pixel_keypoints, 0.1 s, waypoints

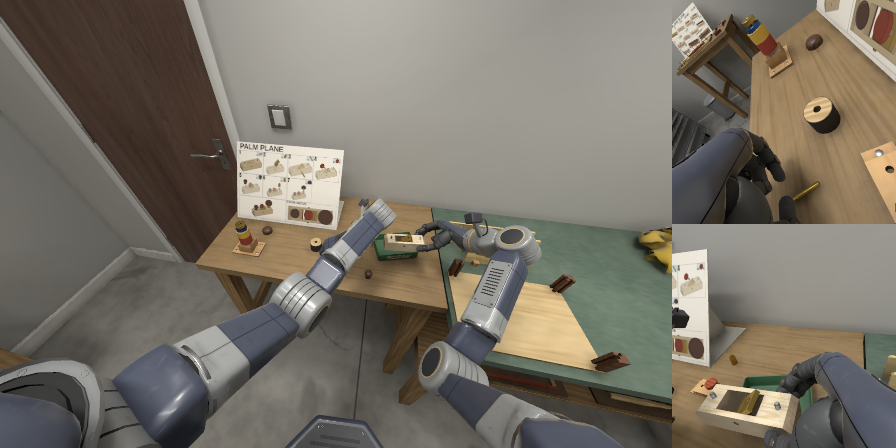R 251 57 672, -69 46 56, 14 -67 73, 32, tips 15 26 124, 23 72 125, 6 73 125, -10 43 56, -22 41 51. L 0 119 742, 0 73 69, 100 -1 1, 7, tips 18 -31 106, 18 -63 108, 7 -43 74, -10 -40 66, -21 -39 60. Base. Head 6 43. Camera 625, 0 -73 -69

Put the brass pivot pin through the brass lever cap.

R622499499583533506581519491t504536485i498480495m500483494r501499500l501500501 L499514500502552499497552500t500500501i499499499m500500500r500500500l500500500 B500500500 E500500
